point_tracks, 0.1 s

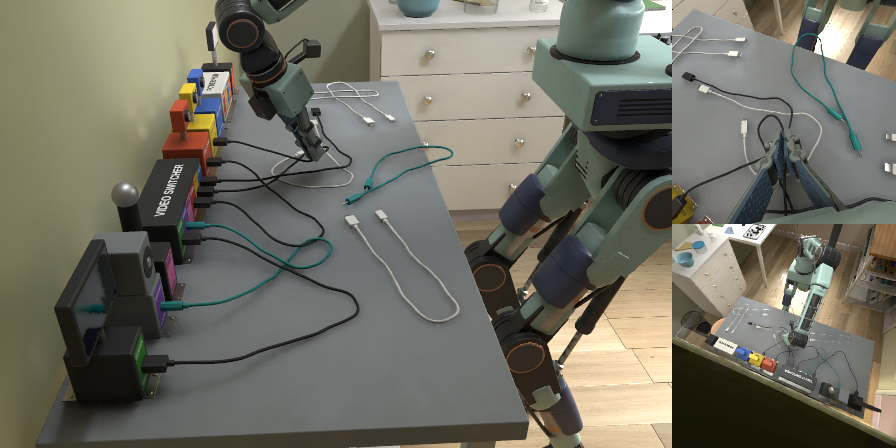R -41 -133 1112, 34 56 75, 74 34 -59, 2. Base. Camera 1313, -2 -86 -51
0: (284.0, 99.6, 1.022)
1: (307.1, 146.1, 1.119)
2: (316.2, 149.5, 1.106)
base: (0.000, 0.000, 0.000)

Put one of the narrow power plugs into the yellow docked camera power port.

0: (281.7, 109.4, 1.011)
1: (308.3, 156.8, 1.104)
2: (315.7, 160.3, 1.091)
